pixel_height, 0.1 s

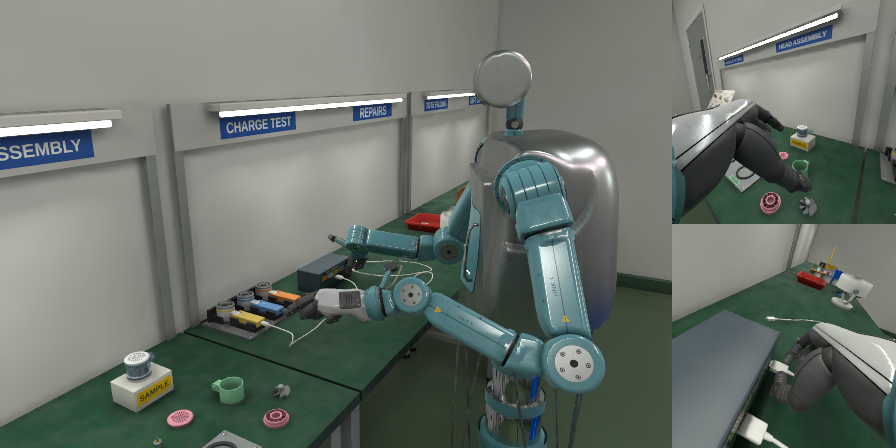R 43 631 1647, -32 91 26, 58 -3 82, 4, tips 17 33 107, 18 59 108, 7 45 63. L -61 449 936, -57 62 54, 82 39 42, 57, tips 15 3 125, 15 -96 125, 7 -44 74. Base. Camera 656, -1 26 96, 100 2 0

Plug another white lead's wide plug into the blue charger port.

R350271027500501500496t504524483i506476482m500500500 L309315207500500500501t500500500i500500500m500500500 B500500500
